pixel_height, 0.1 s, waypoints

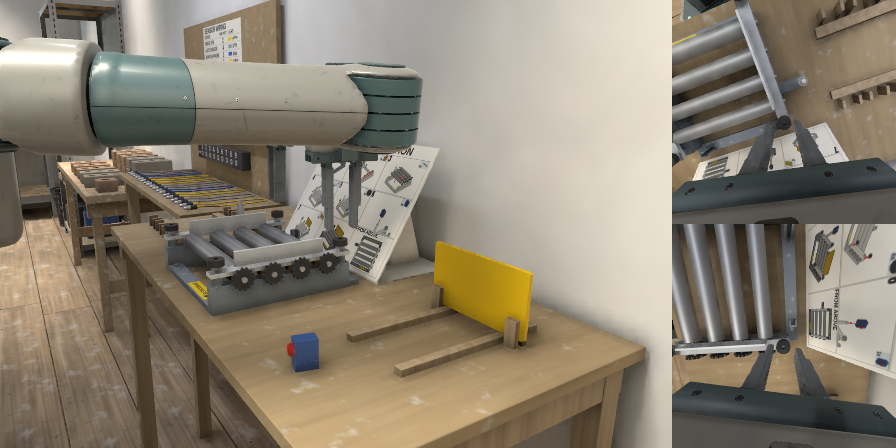R 11 243 991, 0 100 1, 94 -1 35, 38. L -138 236 1230, -1 100 -1, -36 0 93, 38. Base. Camera 375, 0 24 97, 100 -1 0

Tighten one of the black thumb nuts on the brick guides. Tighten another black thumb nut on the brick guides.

R340221133500409500500 L276196133501423499500 B500500500
